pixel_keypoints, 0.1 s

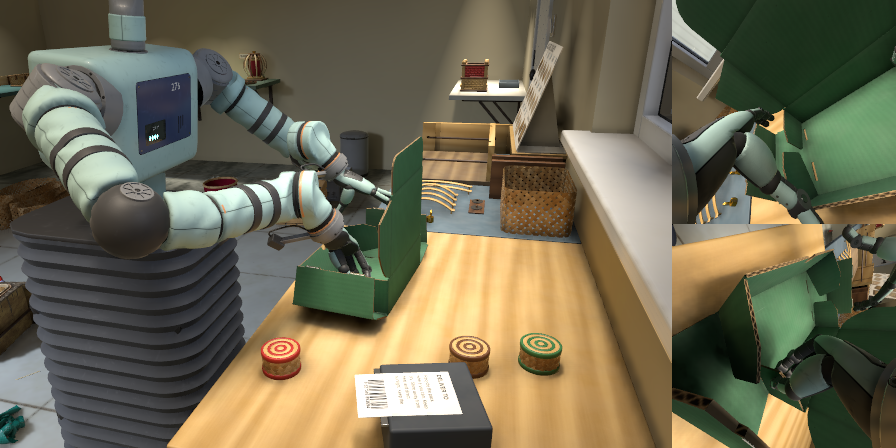R 41 111 941, 38 92 -10, 45 -9 89, 0, tips 13 33 104, 18 44 105, 2 43 104. L 58 -4 1118, 9 93 35, -99 7 8, 81, tips 13 31 89, 18 -110 90, 3 -111 91. Base. Camera 1279, -2 -94 -35

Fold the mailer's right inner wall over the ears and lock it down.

R497501500520597500525594500t503526486i497483491m501494497 L520419502504506502552498501t500500500i500501501m500500500 B500500500
